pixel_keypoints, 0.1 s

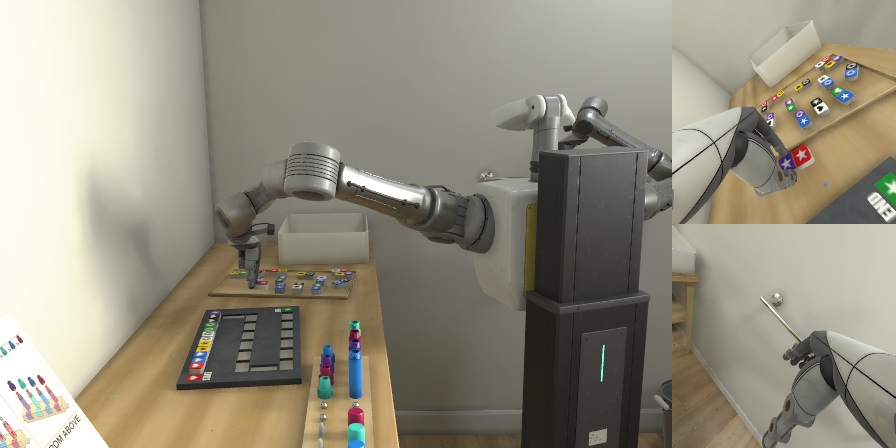R 740 -161 2107, 2 98 20, -30 -18 93, 104, tips 9 -10 133, 25 112 135, 7 113 135, -11 113 131. L -216 148 1684, 2 98 21, -5 22 -98, 10, tips 16 -32 134, 16 -69 135, 7 -48 68, -11 -46 60. Base. Camera 1349, -2 -98 -20

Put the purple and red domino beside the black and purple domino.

R726370500736428500712422500 L401527464403597467404594461t501484495i503517495m500500500r500500500 B500500500
